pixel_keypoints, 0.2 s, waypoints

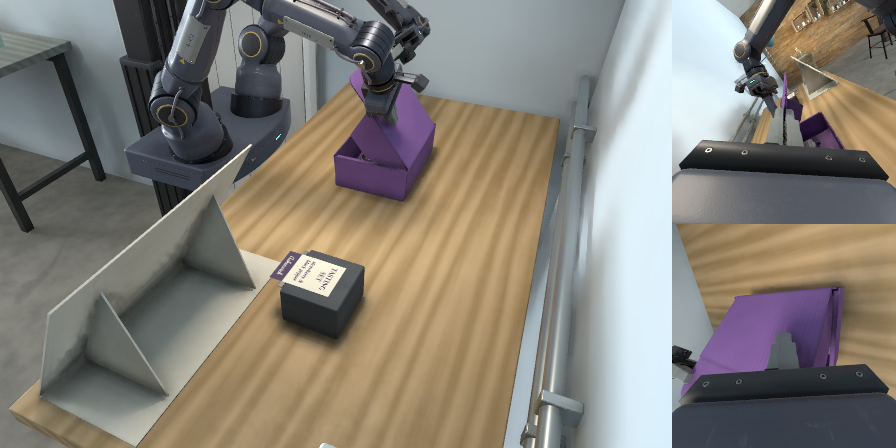R 126 -237 1112, 27 41 87, -35 88 -31, 0. L 132 -413 1232, -39 57 -72, -71 31 64, 2. Base. Camera 1459, 0 -78 -62

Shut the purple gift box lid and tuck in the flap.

R545288500556336500553346499 L566229500549253498554248502 B500500500
